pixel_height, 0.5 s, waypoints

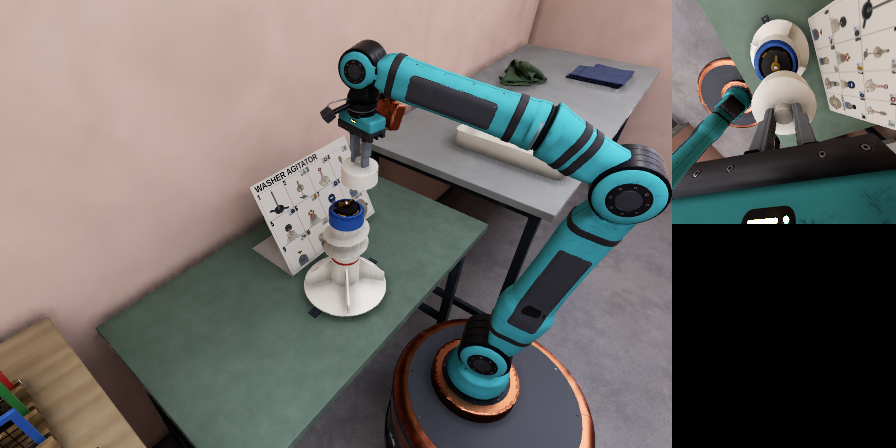R 57 504 860, 1 100 1, -64 0 77, 24. Base. Camera 921, 0 64 77, 100 0 0

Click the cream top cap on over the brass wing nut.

R346175390499500500476
